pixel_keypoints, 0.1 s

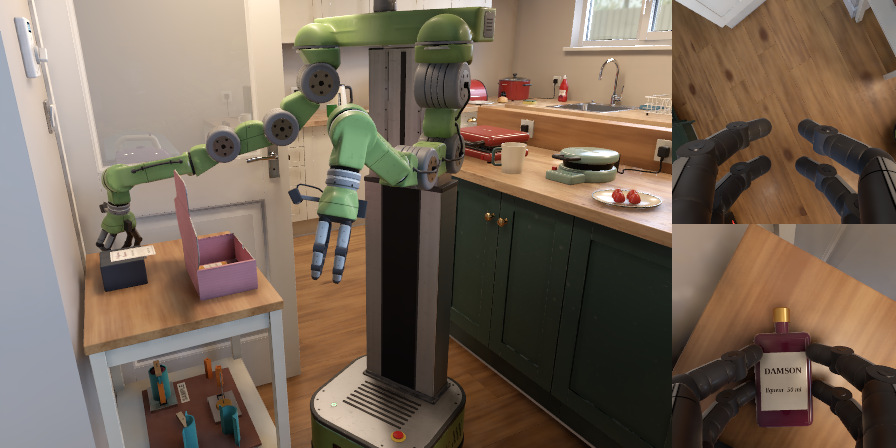R -661 90 1534, -19 87 46, 57 -28 77, 35, tips 19 -25 145, 18 26 145, -18 31 146, -18 -32 146. L -15 84 881, -17 99 0, 6 1 100, 21, tips 19 19 146, 18 -19 147, -18 -19 147, -18 19 147. Base. Camera 1394, -3 -94 -33

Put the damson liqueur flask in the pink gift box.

R283488498278542502290535495t500508498i500484496m500479494r500522494 L501460496490559499489563493t500500500i500500500m500500500r500500500 B500500500
